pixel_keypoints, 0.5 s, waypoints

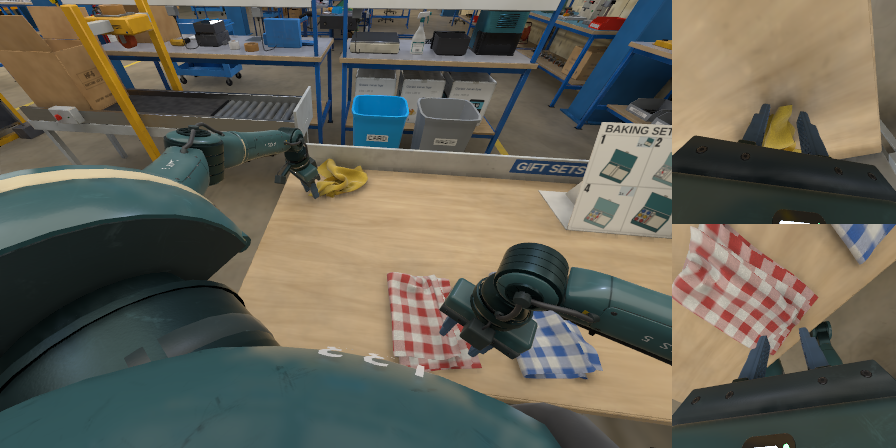R 219 203 442, -3 68 73, 76 49 -43, 42. L -83 -111 845, 20 57 80, -63 -54 55, 39. Base. Head 41 46. Camera 552, 0 -70 -72

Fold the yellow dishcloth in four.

R655625501606652500639687500 L465412510471446509481458510 B500500500
